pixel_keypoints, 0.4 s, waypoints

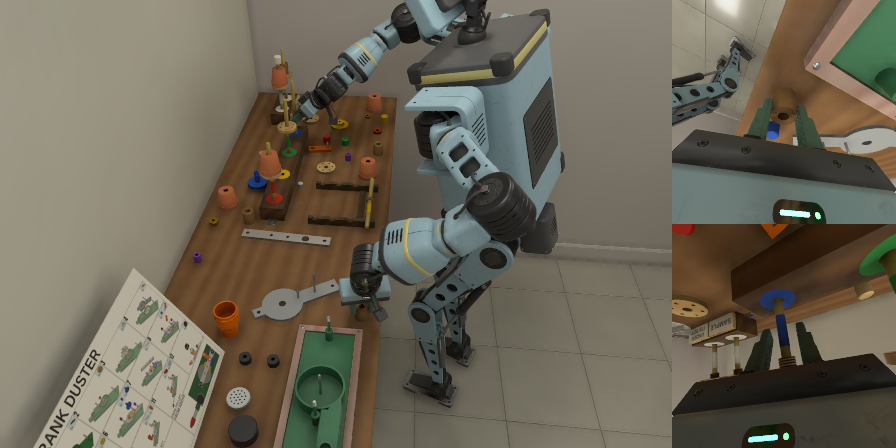R -141 -356 1885, -64 37 67, -38 61 -70, 33. L 63 203 1329, -2 56 83, -99 11 -9, 32. Base. Camera 1877, -2 -76 -65

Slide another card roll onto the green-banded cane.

R480316500461338500455349500 L528589500515626500534622500 B500500500
